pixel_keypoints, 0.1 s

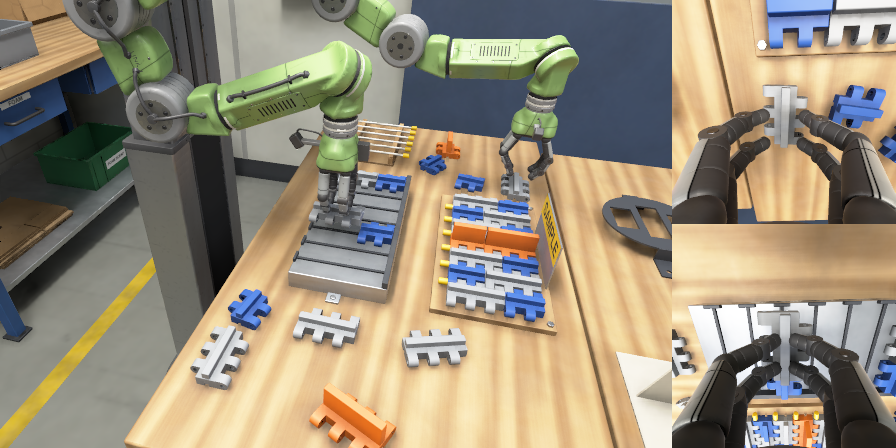R 3 -36 895, -3 81 58, 23 -56 80, 7, tips 19 -10 146, 18 13 146, -18 12 146, -18 -11 146. L 434 -129 1108, -3 81 58, -96 -19 22, 32, tips 19 24 147, 18 -24 147, -18 -24 146, -18 24 146. Base. Camera 1434, 3 -82 -58

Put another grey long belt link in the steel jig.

R503385500499474503502466497t500510495i500485493m500485494r500513494 L697345499673414499693418500t500500500i500500500m500500500r500500500 B500500500
